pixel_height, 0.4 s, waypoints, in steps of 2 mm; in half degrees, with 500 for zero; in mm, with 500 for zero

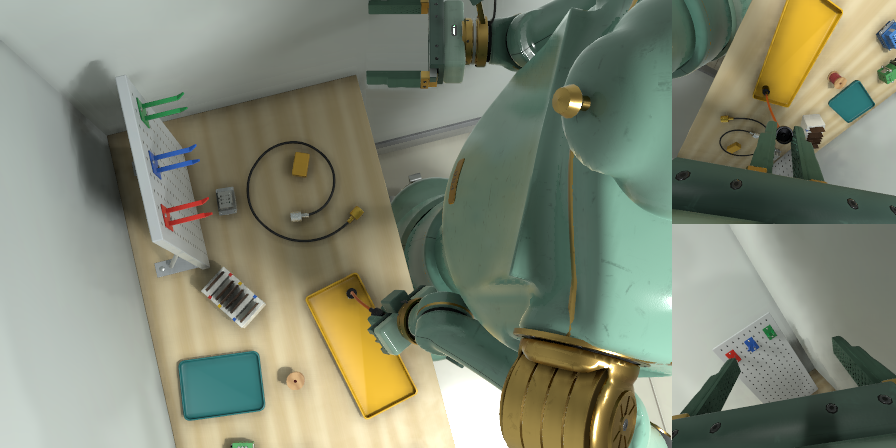R 61 1112 413, -100 7 2, 4 29 95, 110. L 79 1336 39, -36 93 8, -75 -24 -61, 18. Camera 2311, 0 99 14, 100 0 0

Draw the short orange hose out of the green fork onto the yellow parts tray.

R375041599 L388362468501500504482
